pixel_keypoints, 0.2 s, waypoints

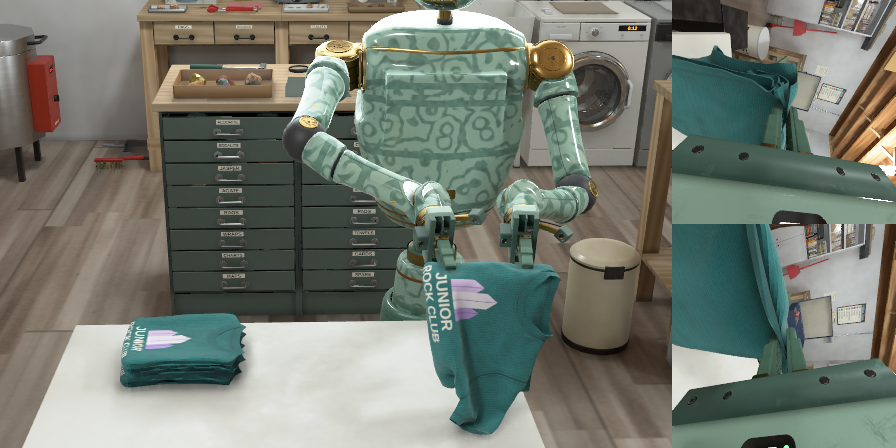R 203 80 1733, 11 57 -81, 3 -82 -57, 9. L 344 78 1738, -10 58 -81, -2 -82 -58, 7. Base. Camera 1803, 1 -92 -38

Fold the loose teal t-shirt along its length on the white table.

R594521534606581533608566536 L677518534682563536681578533 B500500500
